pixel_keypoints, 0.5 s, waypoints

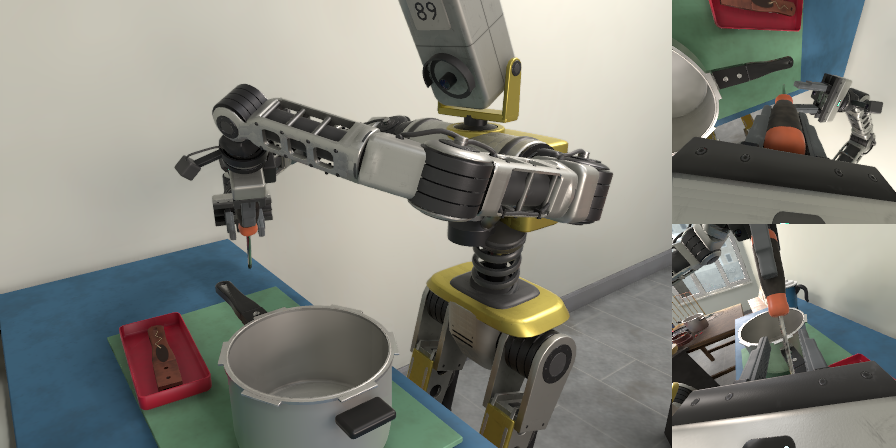R -162 12 1002, 23 46 -86, -97 12 -20, 40. L -145 -25 904, -10 59 80, -21 -80 56, 35. Base. Camera 611, -3 -94 -35

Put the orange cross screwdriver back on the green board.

R405467499427505499394511499 L407395532408453525412484532 B500500500
